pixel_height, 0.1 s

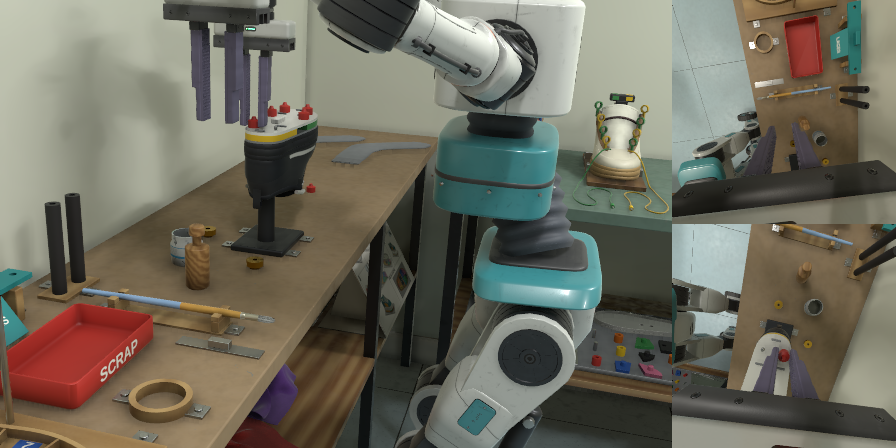R -131 249 1274, 0 100 0, -98 0 19, 20. L -151 188 998, 0 100 0, -96 0 28, 30. Base. Camera 485, 1 32 95, 100 -4 0

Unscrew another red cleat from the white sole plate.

R253117235501441500481 L217111296 B500500500
